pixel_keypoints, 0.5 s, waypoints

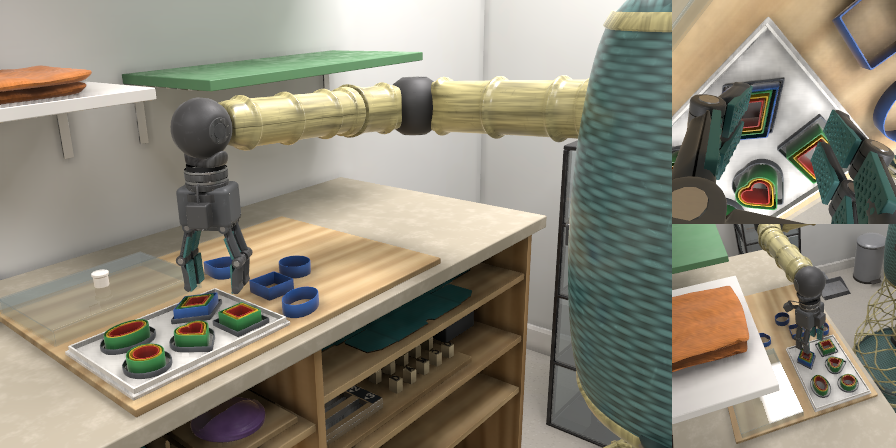R -184 82 1036, 4 95 31, 98 3 -21, 63. Camera 469, -4 -95 -31

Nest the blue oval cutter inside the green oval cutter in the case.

R451464513433569520480578505
